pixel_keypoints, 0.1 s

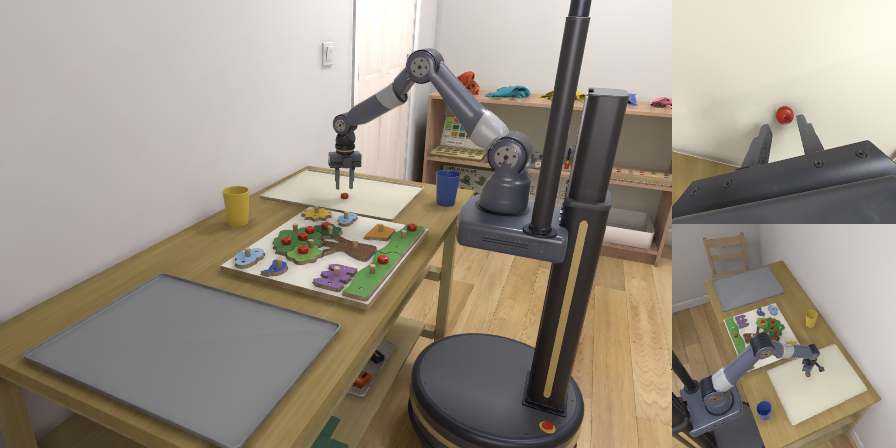R 30 -138 1804, -1 92 39, 99 -6 16, 38. Base. Camera 1449, 1 -92 -39

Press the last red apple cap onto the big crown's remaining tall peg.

R508394503499443504515442503 B500500500
